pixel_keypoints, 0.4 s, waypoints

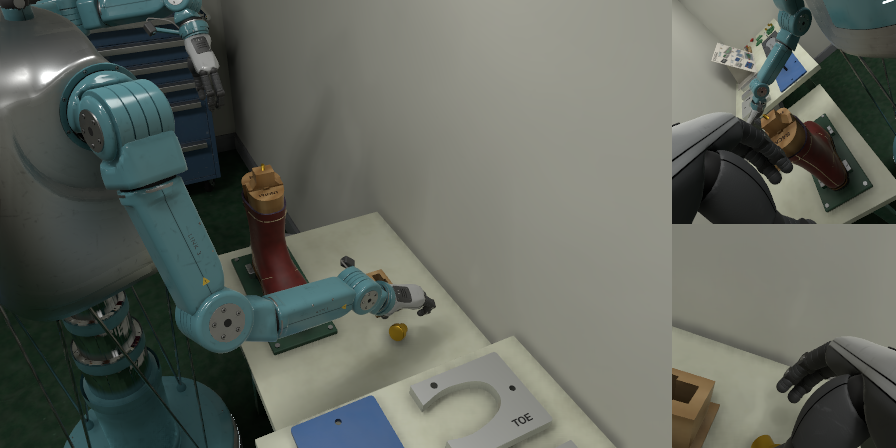R 143 187 1158, 3 51 86, 98 -19 8, 60, tips 15 9 124, 22 85 125, 4 84 125. L -294 -285 1233, -1 78 62, -56 -52 65, 48, tips 15 -16 125, 21 -79 125, 4 -78 125. Base. Camera 924, 1 -79 -62

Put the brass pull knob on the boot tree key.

R566617488546632505586627492t500500500i500501500m500500500 L364237500366305502378323498t500500500i500499500m500500500 B500500500
